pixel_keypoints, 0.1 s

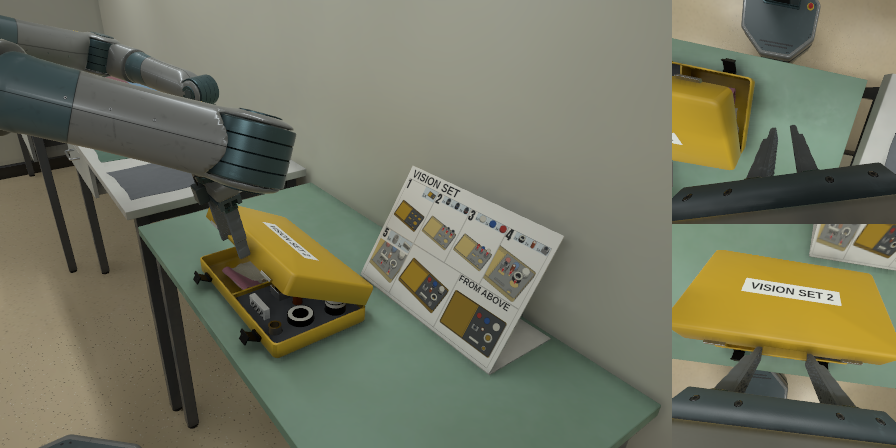R -217 39 1134, 16 82 56, 56 39 -73, 80. L -328 -90 1394, -1 88 47, -81 -28 52, 24. Base. Camera 743, 1 -88 -47

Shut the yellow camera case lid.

R377473505384529502402556506 L370383500 B500500500
